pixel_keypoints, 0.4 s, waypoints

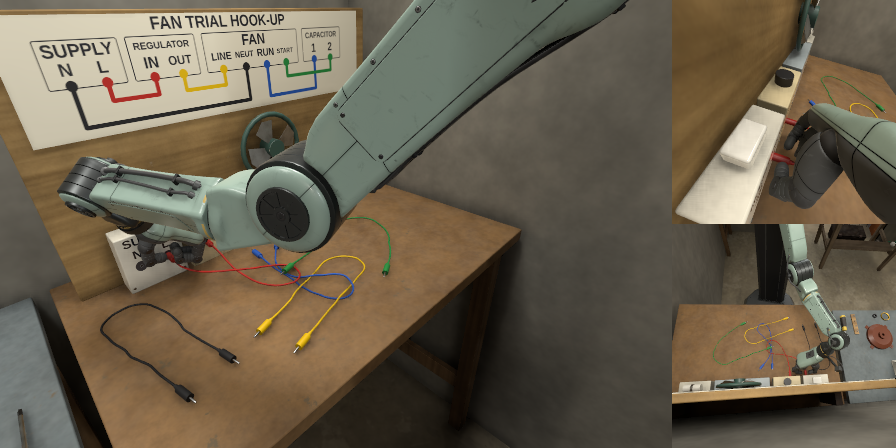R -335 74 752, -30 72 62, 75 -22 62, 13, tips 22 34 129, 24 79 130, 8 53 89, -13 48 80. Base. Camera 465, -4 -88 -48

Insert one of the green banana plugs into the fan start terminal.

R346474434333548436353539444t500500500i500500500m500500500r500500500 B500500500
